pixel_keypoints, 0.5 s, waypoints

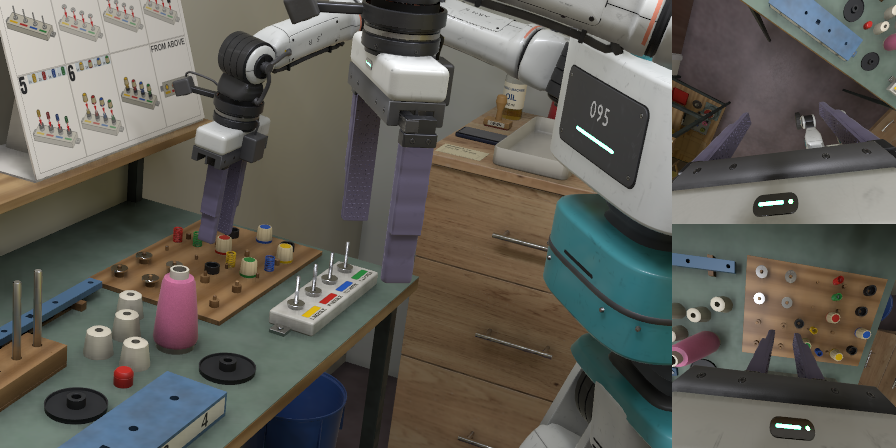R -173 7 1616, -20 89 40, 43 -28 86, 34. L 34 10 976, -11 93 36, -23 -37 90, 128. Camera 696, 11 -93 -36

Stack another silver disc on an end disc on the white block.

R333424487305545487328527490 L555317500517471500561567500
